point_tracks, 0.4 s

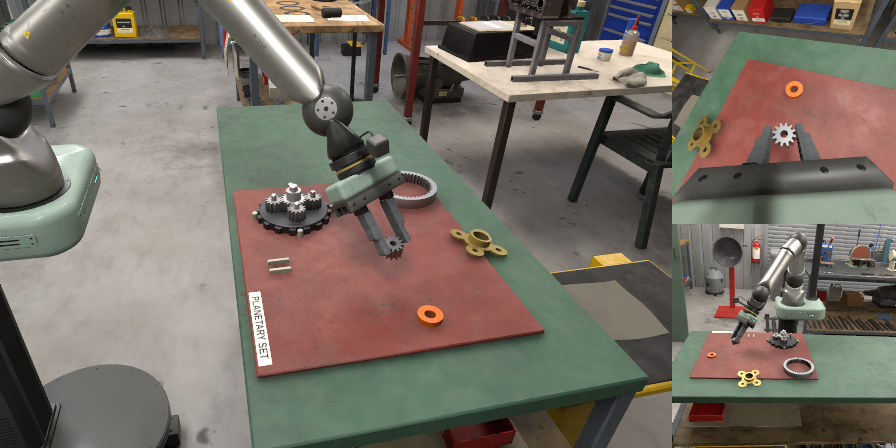R 88 27 781, 45 89 12, -76 45 -46, 32. Camera 525, 4 -84 -54
0: (357.2, 171.2, 0.767)
1: (403.3, 232.9, 0.793)
2: (379.4, 248.6, 0.769)

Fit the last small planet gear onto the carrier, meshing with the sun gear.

0: (327.2, 140.0, 0.841)
1: (358.1, 205.0, 0.843)
2: (347.9, 208.7, 0.835)
